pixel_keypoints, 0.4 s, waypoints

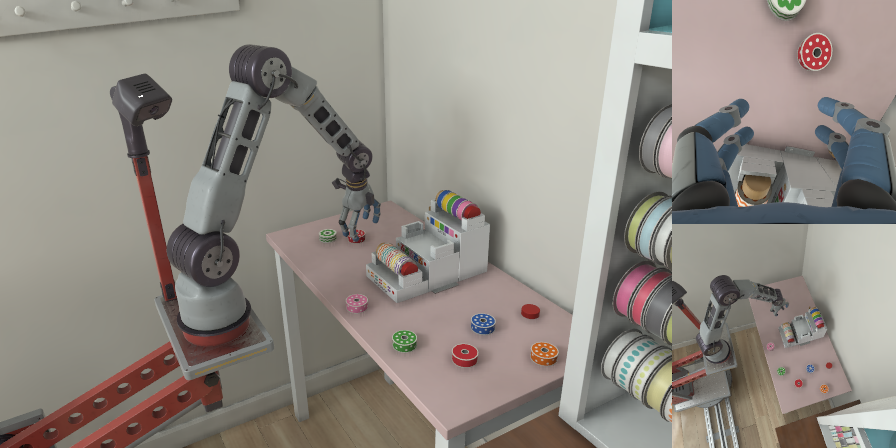R 73 5 1699, 10 76 64, 63 -55 55, 76, tips 19 -46 146, 18 46 146, -18 46 146, -18 -47 146. Base. Camera 856, -6 -90 -44

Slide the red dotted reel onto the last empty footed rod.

R507444594506507566521487579t500500500i500500500m500500500r500500500 B500500500
